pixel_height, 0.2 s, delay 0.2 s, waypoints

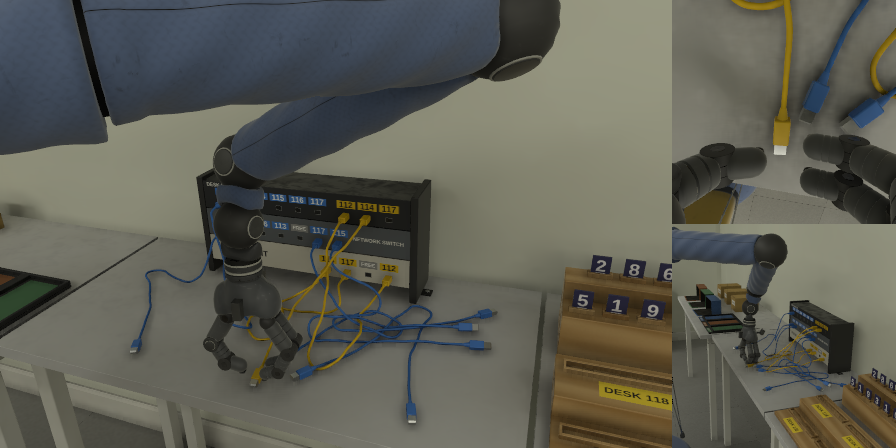R -160 595 771, 1 100 -8, 98 -3 -20, 27, tips 0 -25 158, 15 24 160, -15 24 160. Base. Camera 624, -1 39 92, 100 4 0

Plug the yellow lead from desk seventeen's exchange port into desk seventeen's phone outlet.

R254382010501495500499t500500500i500500500m500501500 B500500500
